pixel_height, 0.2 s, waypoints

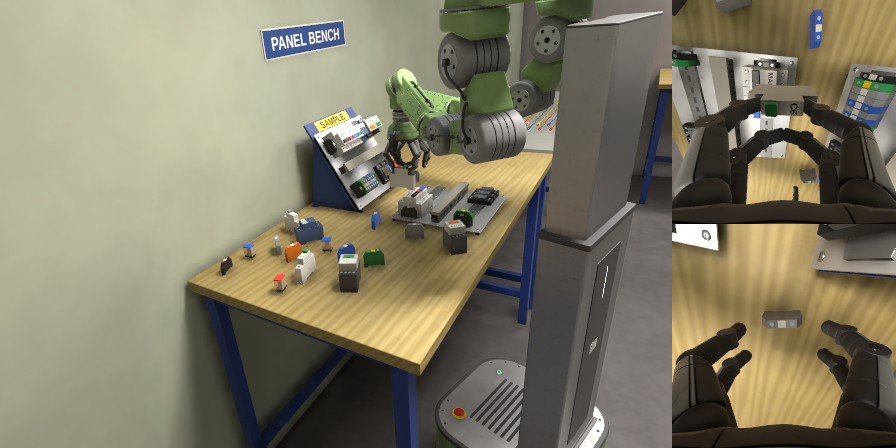R 247 543 1664, 0 100 0, -92 0 38, 83, tips 18 -50 146, 18 50 147, -18 49 146, -18 -49 146. L 171 448 1336, -1 100 -1, -87 -1 50, 37, tips 18 24 145, 18 -29 146, -18 -4 139, -18 5 139. Base. Camera 614, -4 42 90, 99 10 0

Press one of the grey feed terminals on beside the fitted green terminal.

R411162071500500500501t500500500i500500500m500500500r500500500 L417162167501505498485t501456473i500561457m500533474r500466474 B500500500
